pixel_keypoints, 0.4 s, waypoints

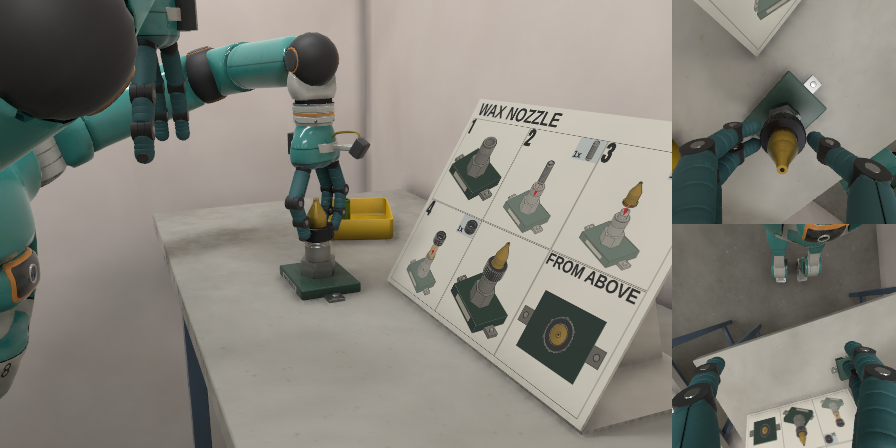R -179 -89 648, 2 96 27, -8 -27 96, 126, tips 0 -75 146, 12 74 147, -12 74 147. L -28 0 938, 2 96 27, -50 24 -83, 49, tips 0 34 145, 12 -33 146, -12 -33 147. Base. Camera 342, -2 -96 -27

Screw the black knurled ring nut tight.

R312182500 L478379500468508504492493497t500496500i500504500m500504500 B500500500
